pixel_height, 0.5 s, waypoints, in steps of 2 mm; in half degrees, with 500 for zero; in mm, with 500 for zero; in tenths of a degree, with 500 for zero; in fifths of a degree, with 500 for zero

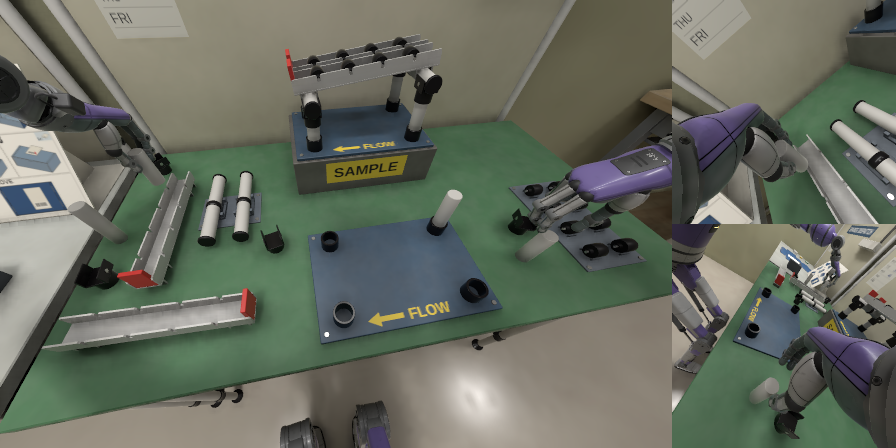R 389 306 237, -1 100 0, -100 -1 8, 48, tips 15 15 124, 24 78 125, 6 79 125, -10 40 66. L -407 289 390, -1 100 0, 5 0 -100, 21, tips 15 -28 124, 24 -64 126, 6 -63 125, -10 -42 56. Base. Head -11 52. Camera 1277, 0 79 61, 100 0 0

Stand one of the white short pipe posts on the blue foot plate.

R561226482500498499499t500500500i500500500m500499500r500500500 L189172494499523499485t502485496i499508498m499506497r500499500 B500500500 E500500
